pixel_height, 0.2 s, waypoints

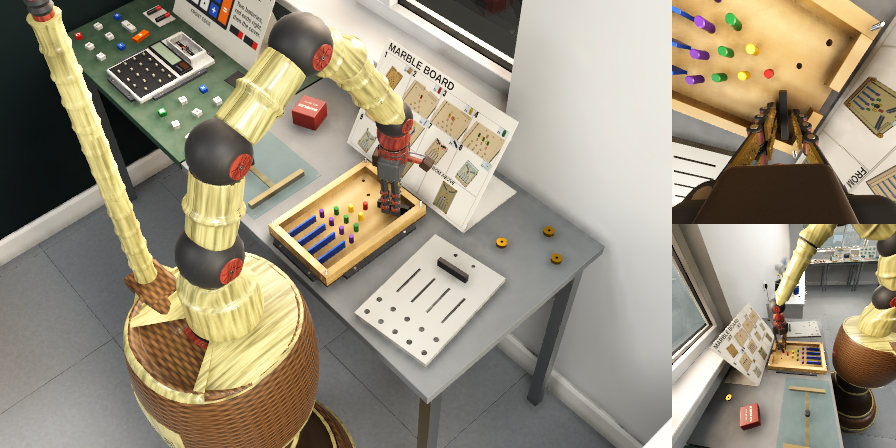R 63 1458 1269, 0 100 0, 36 0 93, 25. Camera 1499, -4 77 64, 100 5 0

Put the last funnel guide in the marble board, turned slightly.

R393200048
